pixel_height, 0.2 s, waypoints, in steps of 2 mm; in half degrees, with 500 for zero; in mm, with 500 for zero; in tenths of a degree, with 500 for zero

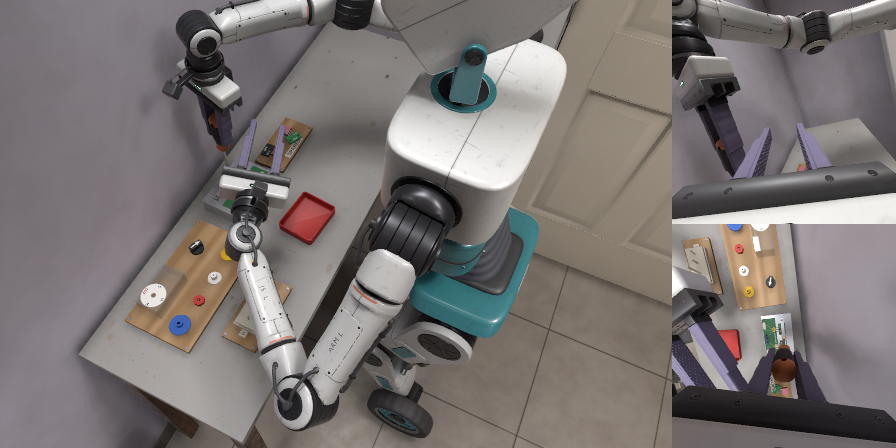R -248 892 781, -4 100 2, -73 -4 68, 33. L -146 868 769, 11 -5 99, 98 20 -10, 46. Base. Camera 1887, -1 85 53, 100 1 0

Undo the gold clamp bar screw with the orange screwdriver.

R219132497497558501468 L266129509500500500500
